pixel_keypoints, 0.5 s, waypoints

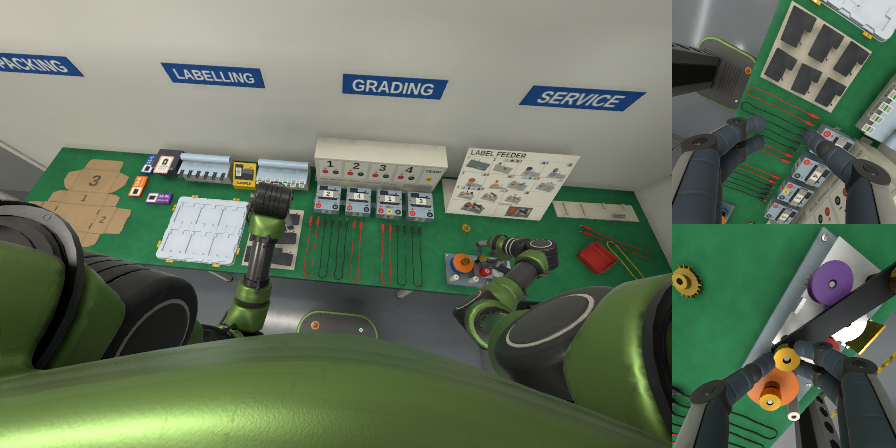R 571 129 954, 0 42 91, 52 77 -36, 17, tips 0 -17 144, 12 18 146, -12 17 146. L -161 -19 781, 0 42 91, -28 -87 41, 38, tips 0 28 145, 12 -27 147, -12 -27 147. Base. Camera 1010, 0 -42 -91

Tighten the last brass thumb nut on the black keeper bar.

R665532493642540496651555491t500497500i500503500m500504500 L441460500447476502451503497t500500500i500500500m500500500 B500500500
